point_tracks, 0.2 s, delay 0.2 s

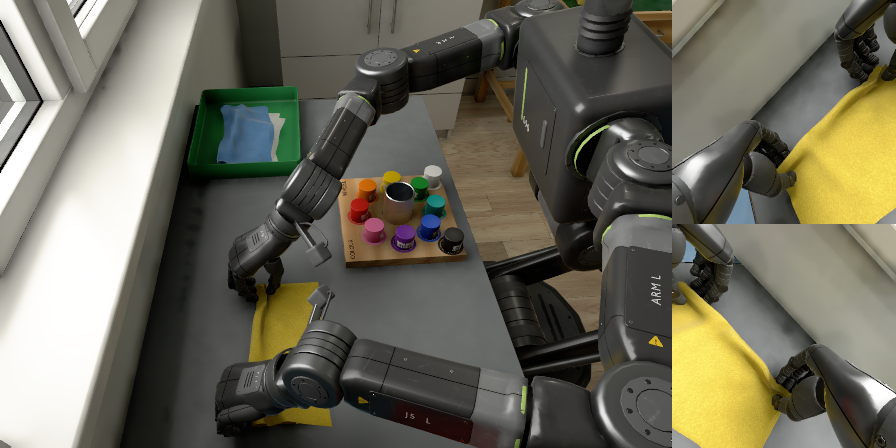R -129 115 803, 1 67 74, -95 23 -20, 14, tips 15 31 125, 21 60 126, 4 60 125, -13 58 122, -28 62 109. L -113 260 670, 1 67 74, 99 10 -11, 15, tips 15 -30 125, 21 -61 126, 4 -58 126, -13 -60 122, -28 -63 109. Base. Camera 687, 0 -67 -74
0: (249.7, 245.6, 0.714)
1: (269.8, 287.6, 0.806)
2: (250.0, 292.9, 0.799)
3: (0.015, 0.031, 0.125)
4: (0.021, 0.060, 0.126)
5: (0.004, 0.060, 0.125)
6: (-0.013, 0.058, 0.122)
7: (-0.028, 0.062, 0.109)
10: (242.8, 367.3, 0.582)
11: (267.9, 406.4, 0.668)
12: (244.5, 403.1, 0.672)
13: (0.015, -0.030, 0.125)
14: (0.021, -0.061, 0.126)
15: (0.004, -0.058, 0.126)
16: (-0.013, -0.060, 0.122)
17: (-0.028, -0.063, 0.109)
base: (0.000, 0.000, 0.000)

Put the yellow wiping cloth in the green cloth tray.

0: (249.5, 246.0, 0.715)
1: (265.4, 289.0, 0.805)
2: (253.8, 292.1, 0.801)
3: (0.015, 0.042, 0.124)
4: (0.021, 0.051, 0.125)
5: (0.004, 0.052, 0.125)
6: (-0.013, 0.048, 0.121)
7: (-0.027, 0.054, 0.109)
10: (242.8, 367.9, 0.583)
11: (262.8, 406.2, 0.670)
12: (249.2, 404.2, 0.672)
13: (0.015, -0.040, 0.125)
14: (0.021, -0.052, 0.126)
15: (0.004, -0.050, 0.126)
16: (-0.013, -0.050, 0.122)
17: (-0.028, -0.054, 0.109)
